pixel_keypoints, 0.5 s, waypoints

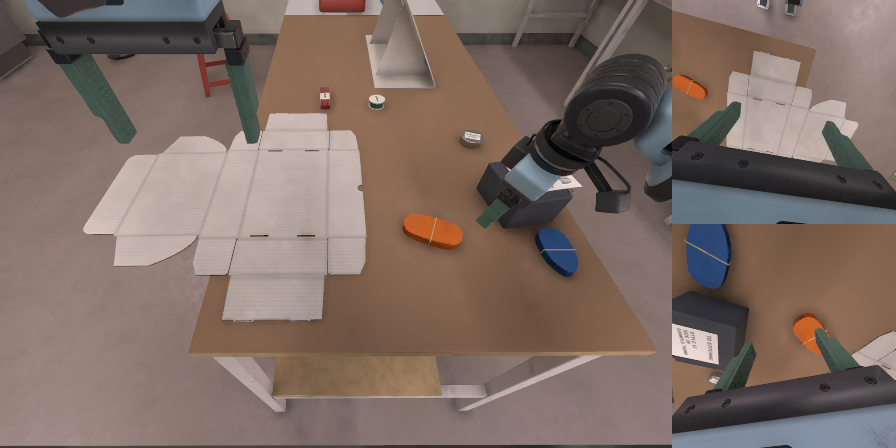R 272 -32 498, -7 46 89, -75 56 -35, 80. L -140 -91 283, 0 62 78, -100 0 0, 110. Base. Head 0 52. Camera 484, 0 -62 -78

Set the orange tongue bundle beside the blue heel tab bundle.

R633365552612427538602487496 L276120499 B500500500 E500500
